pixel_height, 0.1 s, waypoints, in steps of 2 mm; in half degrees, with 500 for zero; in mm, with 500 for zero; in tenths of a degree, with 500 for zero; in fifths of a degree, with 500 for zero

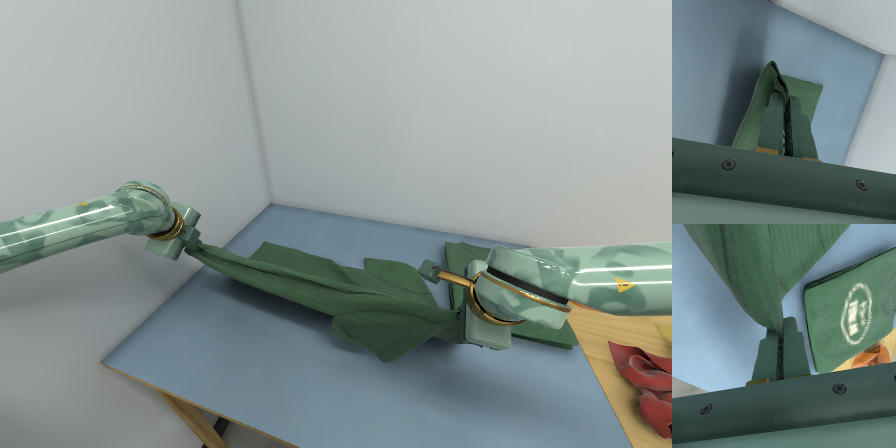R 227 377 270, 15 88 45, 26 -48 84, 3. L -349 386 476, -9 83 56, 26 -52 81, 4. Base. Head 17 34. Camera 1408, 0 57 83, 100 0 0

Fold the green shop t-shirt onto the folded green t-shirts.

R460336500498500500498 L189259496492500502496 B500500500 E500501
